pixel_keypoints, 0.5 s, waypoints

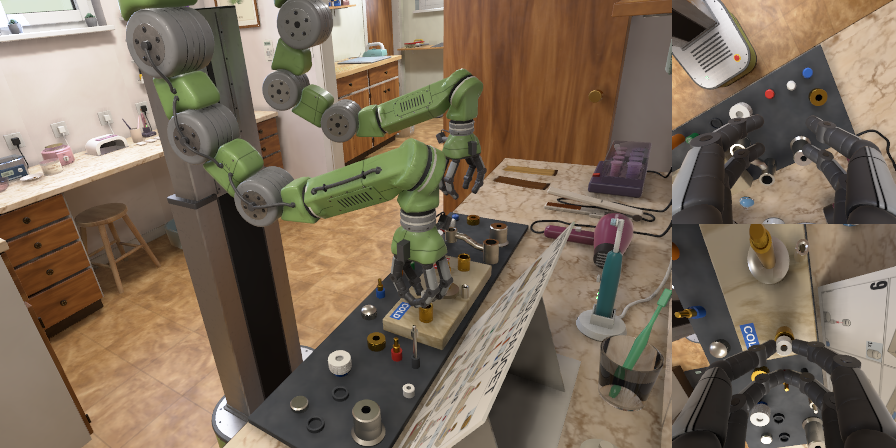R 156 134 820, 11 89 43, 71 24 -67, 12, tips 18 -13 146, 18 15 146, -18 5 142, -18 -5 142. L 324 -91 1153, 11 90 43, 90 -27 34, 46, tips 19 31 147, 18 -31 147, -18 -30 147, -18 30 147. Base. Camera 593, -10 -90 -43

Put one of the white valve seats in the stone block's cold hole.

R581532505578612500587618510t500526486i500464479m500475485r500525484 L623380500633442500612451500t500500500i500499500m500500500r500500500 B500500500
